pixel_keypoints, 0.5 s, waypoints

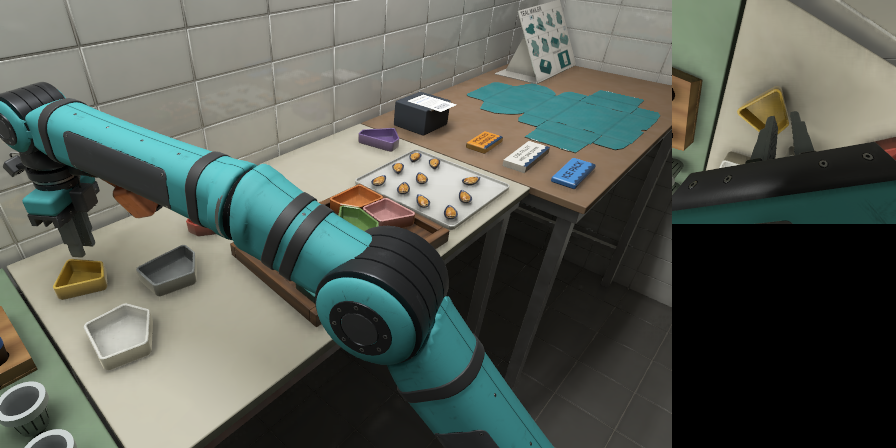R -427 35 785, 0 83 56, 12 -56 82, 20. Camera 539, 0 -82 -57

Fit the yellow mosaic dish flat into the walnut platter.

R232464530247563528261542527
